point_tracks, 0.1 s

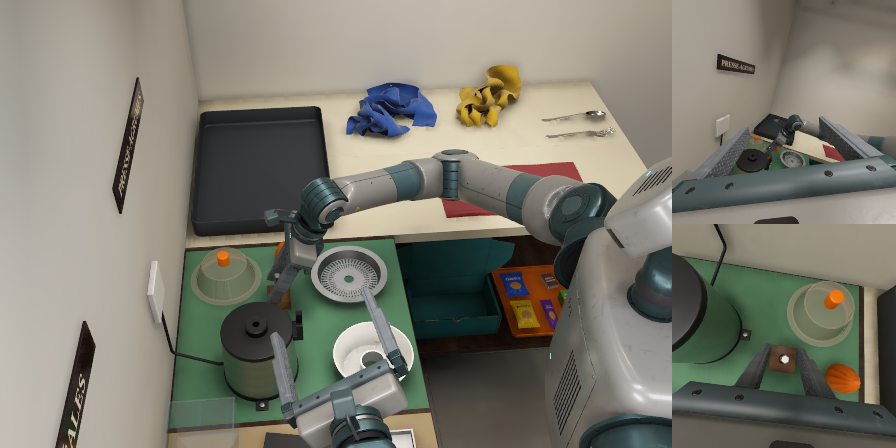R -131 133 1477, -42 69 59, -10 -68 72, 50. L -17 133 948, -24 -61 75, 89 -45 -9, 128. Camera 1948, 0 -73 -69
0: (295.1, 248.0, 1.406)
1: (273.8, 298.1, 1.452)
2: (272.8, 273.4, 1.502)
10: (344.5, 390.4, 0.858)
11: (370.9, 296.3, 0.942)
12: (274.7, 344.3, 0.955)

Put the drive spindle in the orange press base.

0: (295.2, 248.1, 1.406)
1: (273.6, 290.9, 1.466)
2: (273.2, 280.4, 1.488)
10: (344.5, 390.6, 0.858)
11: (370.8, 296.4, 0.942)
12: (274.6, 344.3, 0.955)
